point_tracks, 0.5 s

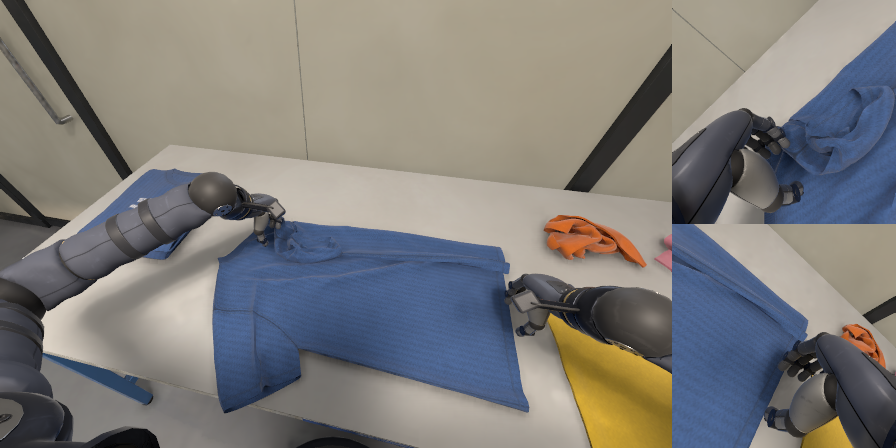R 345 173 517, 0 71 71, 20 -69 69, 47, tips 15 16 124, 21 78 125, 4 78 125, -12 79 121, -28 81 110. L -158 21 653, 0 71 71, -28 68 -68, 44, tips 15 -17 124, 21 -76 125, 4 -76 125, -12 -77 122, -28 -79 109. Base. Head 12 45. Camera 1357, 0 -71 -71
0: (551.5, 277.9, 0.432)
1: (521.0, 330.6, 0.494)
2: (511.7, 298.0, 0.540)
3: (0.015, 0.016, 0.124)
4: (0.021, 0.078, 0.125)
5: (0.004, 0.078, 0.125)
6: (-0.012, 0.079, 0.121)
7: (-0.028, 0.081, 0.110)
10: (259.6, 192.4, 0.568)
11: (263.5, 241.1, 0.632)
12: (275.2, 222.6, 0.675)
13: (0.015, -0.017, 0.124)
14: (0.021, -0.076, 0.125)
15: (0.004, -0.076, 0.125)
16: (-0.012, -0.077, 0.122)
17: (-0.028, -0.079, 0.109)
base: (0.000, 0.000, 0.000)
head: (0.210, 0.784)

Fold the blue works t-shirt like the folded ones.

0: (551.5, 277.9, 0.433)
1: (521.0, 330.6, 0.494)
2: (511.7, 297.9, 0.541)
10: (275.5, 187.9, 0.586)
11: (278.5, 235.4, 0.650)
12: (287.4, 218.6, 0.691)
13: (0.015, -0.021, 0.124)
14: (0.021, -0.075, 0.125)
15: (0.004, -0.075, 0.125)
16: (-0.012, -0.076, 0.121)
17: (-0.028, -0.078, 0.109)
